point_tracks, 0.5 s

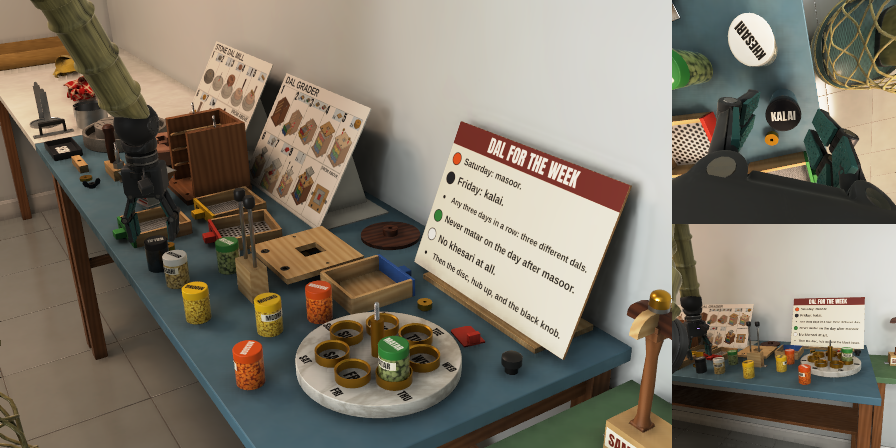R -378 14 1625, 5 91 41, -100 3 6, 70. Base. Camera 757, -4 -91 -41
0: (144.0, 175.7, 1.576)
1: (174.0, 229.2, 1.623)
2: (131.3, 230.4, 1.628)
base: (0.000, 0.000, 0.000)

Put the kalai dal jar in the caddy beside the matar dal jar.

0: (147.2, 190.6, 1.591)
1: (176.8, 243.2, 1.638)
2: (134.5, 244.4, 1.643)
